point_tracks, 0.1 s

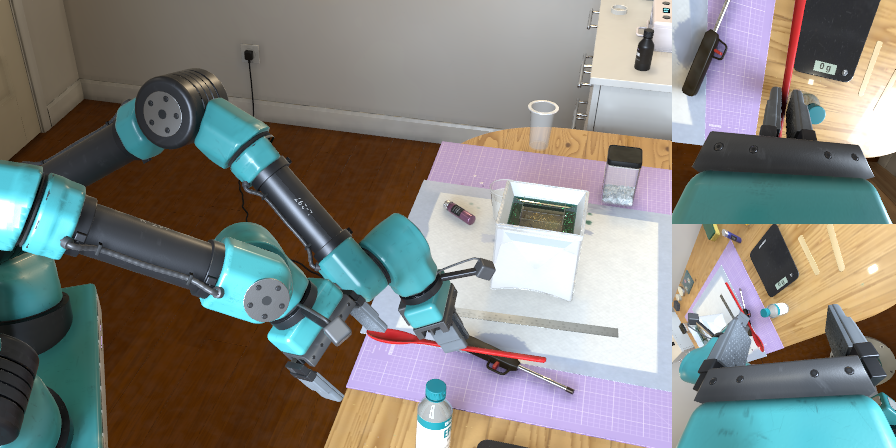R 18 167 1112, 64 64 42, -53 77 -36, 94. L 185 180 1381, 51 77 39, -24 56 -79, 11. Camera 1146, -2 -82 -58
0: (286.0, 297.8, 1.062)
1: (373.0, 319.2, 1.132)
2: (325.4, 393.5, 1.091)
10: (416.4, 281.0, 1.335)
11: (451.6, 344.5, 1.369)
12: (454.3, 331.4, 1.394)

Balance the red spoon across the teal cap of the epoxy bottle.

0: (286.0, 297.8, 1.062)
1: (373.0, 319.1, 1.132)
2: (325.4, 393.5, 1.091)
10: (415.6, 287.9, 1.324)
11: (452.1, 349.4, 1.362)
12: (453.9, 340.7, 1.378)
